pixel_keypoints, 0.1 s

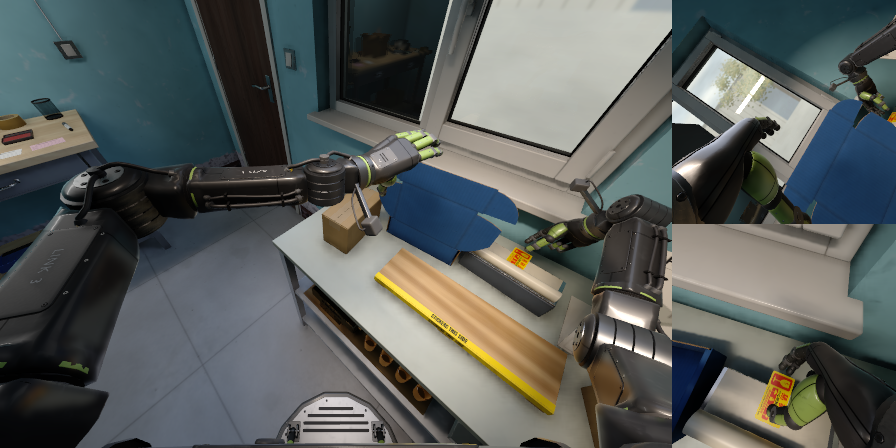R 569 62 653, -52 56 64, 69 -16 70, 54, tips 15 13 124, 24 81 125, 6 82 125, -10 40 66, -22 39 60. L 161 -112 493, 50 2 87, -72 57 40, 96, tips 15 23 117, 21 -117 118, 4 -117 119, -13 -118 115, -28 -115 95. Base. Head 0 46. Camera 632, 0 -70 -72

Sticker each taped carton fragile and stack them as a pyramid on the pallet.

R740499515690539509692529517t500500500i500499500m500500500r500500500l500500500 L557401501t500500500i500500500m500500500r500500500l500500500 B500500500
